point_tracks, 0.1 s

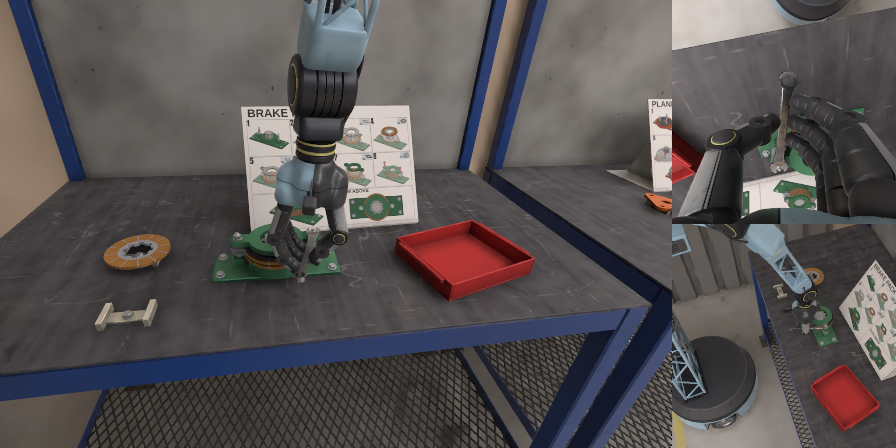R -52 50 641, -12 87 49, -99 -12 -1, 7, tips 0 -17 176, 30 15 178, 0 14 179, -30 12 178. Base. Camera 447, 4 -87 -49
0: (310.9, 189.2, 0.582)
1: (312.8, 252.3, 0.641)
2: (297.7, 250.4, 0.640)
3: (0.000, -0.017, 0.176)
4: (0.030, 0.015, 0.178)
5: (0.000, 0.014, 0.179)
6: (-0.030, 0.012, 0.178)
base: (0.000, 0.000, 0.000)

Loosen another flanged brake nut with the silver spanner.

0: (316.6, 188.5, 0.583)
1: (316.1, 251.3, 0.642)
2: (304.7, 250.5, 0.640)
3: (0.000, 0.007, 0.164)
4: (0.030, 0.002, 0.173)
5: (0.000, -0.002, 0.172)
6: (-0.030, -0.004, 0.171)
